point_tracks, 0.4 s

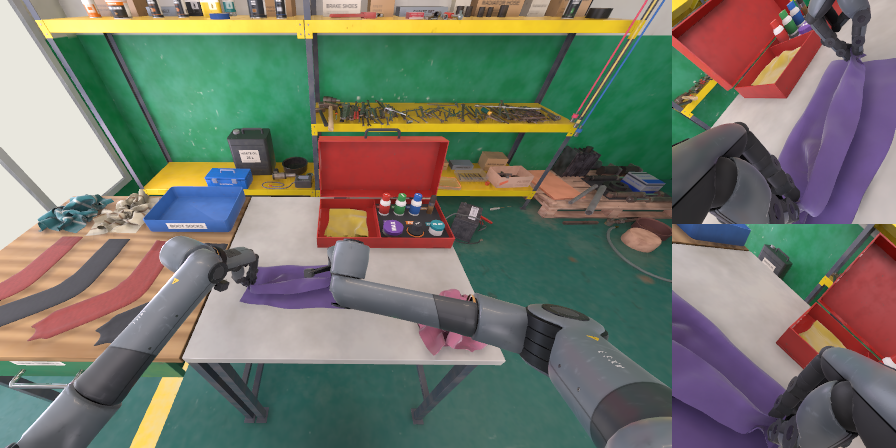R 0 145 719, 0 74 67, -12 -67 74, 0, tips 17 37 123, 24 51 125, 6 51 124, -14 43 56. L -241 156 706, -1 74 68, -53 57 -63, 0, tips 15 -35 123, 24 -48 124, 6 -45 123, -14 -43 56. Base. Head 0 42. Camera 1462, 0 -74 -67
0: (335.1, 245.0, 0.639)
1: (335.5, 276.5, 0.712)
2: (334.6, 270.8, 0.727)
3: (0.017, 0.037, 0.123)
4: (0.024, 0.051, 0.125)
5: (0.006, 0.051, 0.124)
6: (-0.014, 0.043, 0.056)
10: (238.6, 249.9, 0.625)
11: (246.7, 280.8, 0.699)
12: (252.0, 275.8, 0.712)
13: (0.015, -0.035, 0.123)
14: (0.024, -0.048, 0.124)
15: (0.006, -0.045, 0.123)
16: (-0.014, -0.043, 0.056)
base: (0.000, 0.000, 0.000)
head: (0.001, 0.734)

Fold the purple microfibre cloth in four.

0: (335.0, 244.6, 0.640)
1: (335.4, 276.1, 0.713)
2: (334.5, 270.5, 0.727)
3: (0.022, 0.072, 0.105)
4: (0.022, 0.031, 0.116)
5: (0.006, 0.035, 0.114)
6: (-0.013, 0.043, 0.056)
10: (238.6, 249.3, 0.625)
11: (246.7, 280.3, 0.699)
12: (252.0, 275.3, 0.712)
13: (0.021, -0.071, 0.106)
14: (0.022, -0.029, 0.115)
15: (0.006, -0.031, 0.113)
16: (-0.013, -0.042, 0.057)
head: (-0.001, 0.734)
